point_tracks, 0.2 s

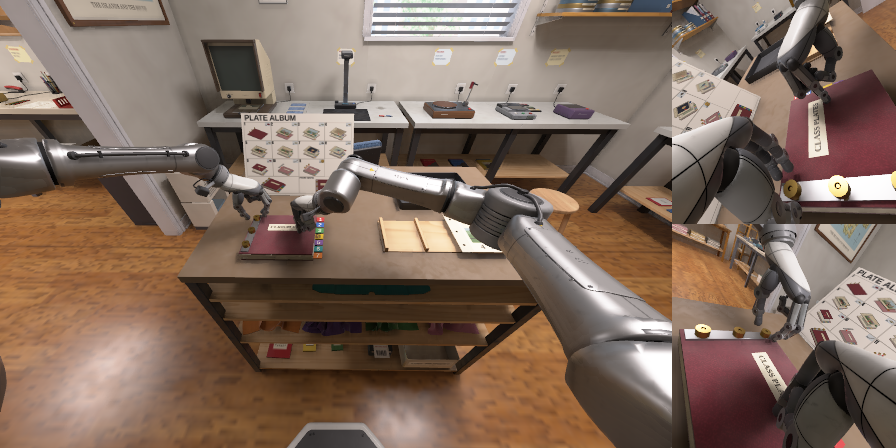R -109 17 688, -18 73 66, -63 -60 49, 0, tips 22 48 87, 19 51 134, 7 47 80, -11 44 72. L -260 -32 722, -1 74 67, -89 30 -34, 34, tips 14 -26 134, 26 -76 135, 6 -76 135, -11 -43 71. Base. Head 0 42. Camera 517, 0 -74 -67
0: (302.9, 197.3, 0.609)
1: (301.3, 230.7, 0.683)
2: (297.7, 226.7, 0.693)
3: (0.022, 0.048, 0.087)
4: (0.019, 0.051, 0.134)
5: (0.007, 0.047, 0.080)
6: (-0.011, 0.044, 0.072)
10: (244.6, 180.9, 0.641)
11: (245.7, 215.5, 0.713)
12: (262.7, 210.7, 0.731)
13: (0.014, -0.026, 0.134)
14: (0.026, -0.076, 0.135)
15: (0.006, -0.076, 0.135)
16: (-0.011, -0.043, 0.071)
base: (0.000, 0.000, 0.000)
head: (0.001, 0.732)

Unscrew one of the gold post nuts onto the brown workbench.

0: (303.1, 199.6, 0.615)
1: (301.7, 232.6, 0.689)
2: (298.1, 228.6, 0.699)
4: (0.017, 0.061, 0.137)
5: (0.006, 0.047, 0.080)
6: (-0.011, 0.043, 0.072)
10: (245.0, 181.1, 0.642)
11: (247.0, 213.5, 0.722)
12: (262.5, 213.2, 0.724)
13: (0.015, -0.030, 0.134)
14: (0.026, -0.072, 0.135)
15: (0.006, -0.072, 0.135)
head: (0.003, 0.733)
